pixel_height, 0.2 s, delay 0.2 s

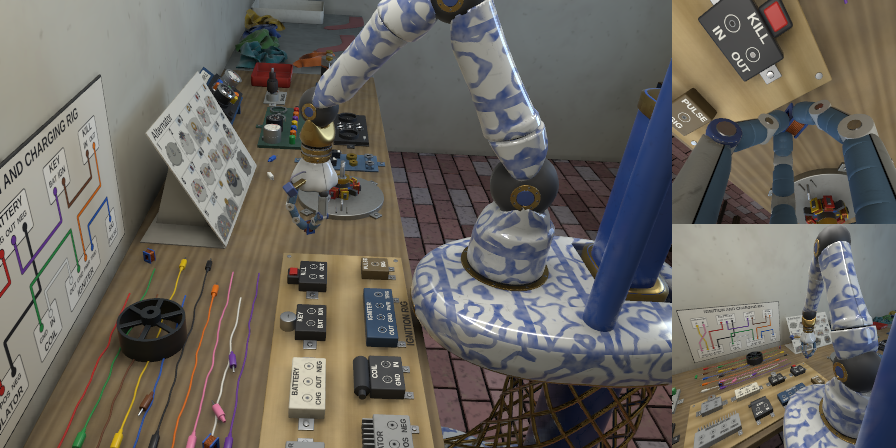R -15 635 1052, -2 100 0, -50 -1 86, 9, tips 0 -4 145, 15 9 148, -15 8 148. Base. Camera 743, 3 52 86, 100 -5 0

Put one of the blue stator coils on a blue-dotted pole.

R336197111501479500491t500501499i487498494m513498495 B500500500
